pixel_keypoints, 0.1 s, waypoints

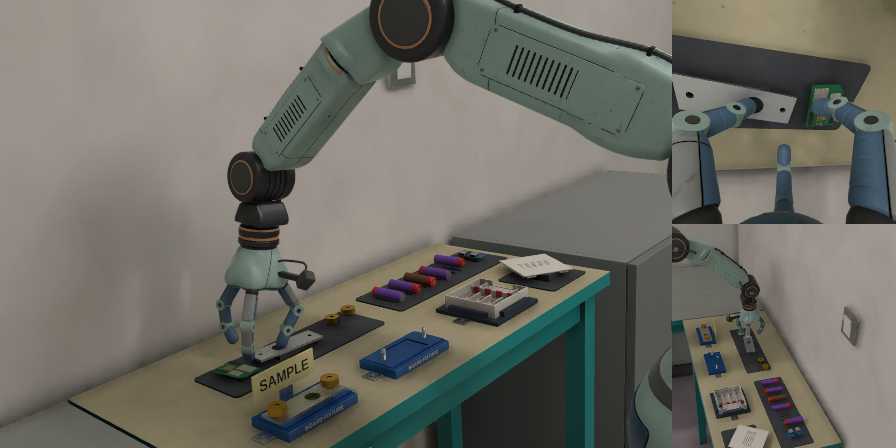R -122 177 1172, -6 98 19, -90 3 -43, 68, tips 0 -42 145, 36 21 144, -36 21 144. Base. Camera 485, -8 -97 -25

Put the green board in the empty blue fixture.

R380566477417672483357691483t500500500i500500500m500500500 B500500500
